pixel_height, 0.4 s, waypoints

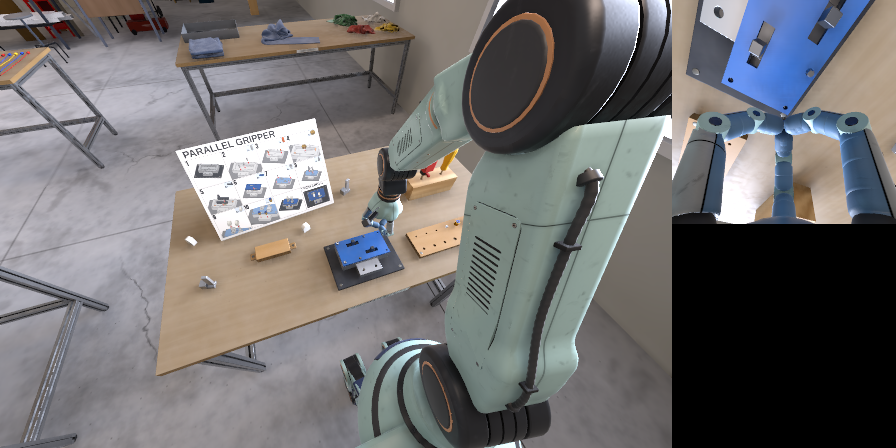R 138 582 404, 1 100 0, -32 0 95, 3, tips 0 -9 133, 8 5 133, -9 5 133. Base. Camera 658, 0 81 58, 100 0 0

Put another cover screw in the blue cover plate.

R378227070500500501497t500503498i496498497m504498497 B500500500
